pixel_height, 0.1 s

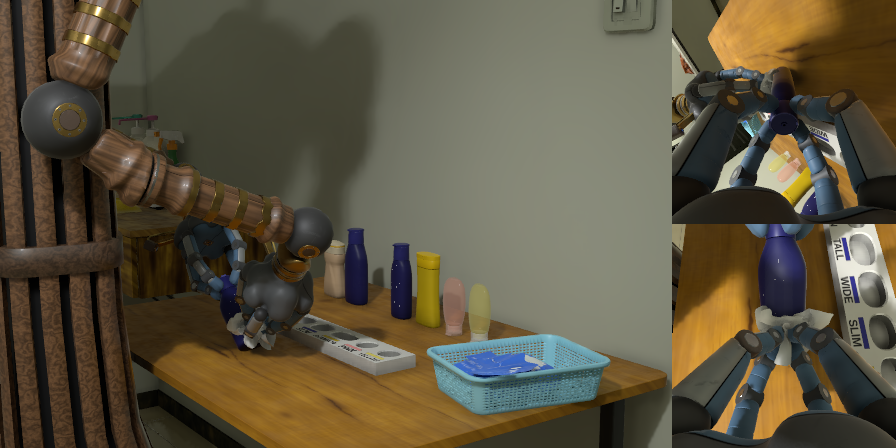R -147 439 1664, -35 69 63, 86 51 -8, 0, tips 0 -10 181, 13 2 181, 2 9 180, -11 -3 180. L -213 392 1775, 38 63 -68, -68 69 25, 25, tips 0 23 179, 23 1 178, 0 -22 177, -22 1 178. Camera 495, 0 15 99, 100 1 0

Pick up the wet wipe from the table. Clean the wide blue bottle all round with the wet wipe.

R256323055500500500500t500532478i456498466m498461469r541503468 L226284103503505495485t500475485i464500476m501534477r534499477
